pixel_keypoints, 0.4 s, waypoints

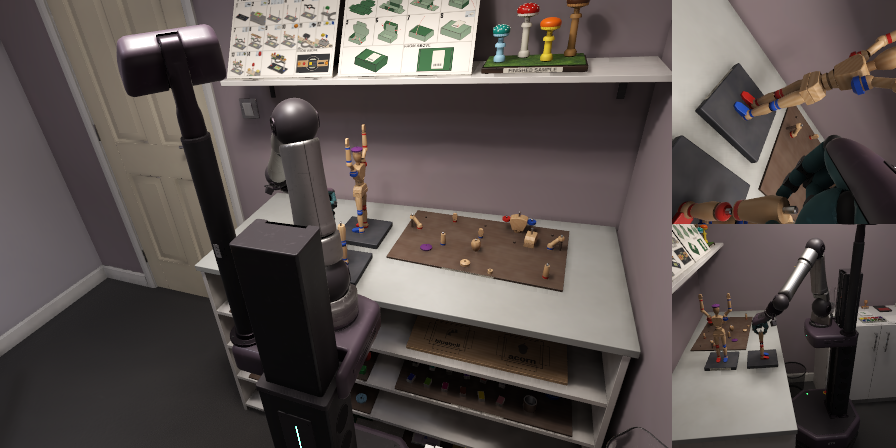R -22 -15 1383, 44 87 25, 55 -47 69, 10, tips 15 30 124, 15 64 125, 7 45 62, -10 42 56, -22 42 51. Base. Camera 859, -10 -86 -50

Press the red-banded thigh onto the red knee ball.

R475445501490497504494492499t502517495i503484495m500500500r500500501l500500500 B500500500
